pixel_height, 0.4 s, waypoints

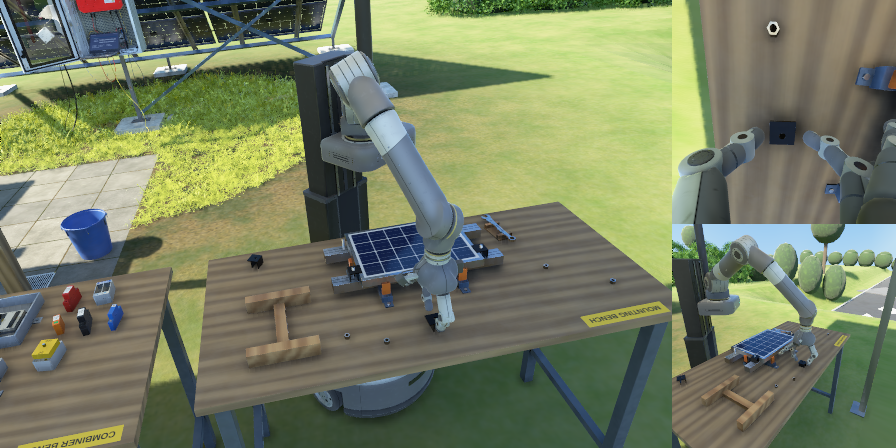R 178 825 909, -1 100 4, -22 -4 98, 52, tips 0 -39 176, 30 124 157, 0 37 178, -30 123 159. Base. Camera 869, -4 51 86, 100 9 0

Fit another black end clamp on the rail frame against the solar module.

R434314039500501500496t500504500i500499500m500496500r500502498
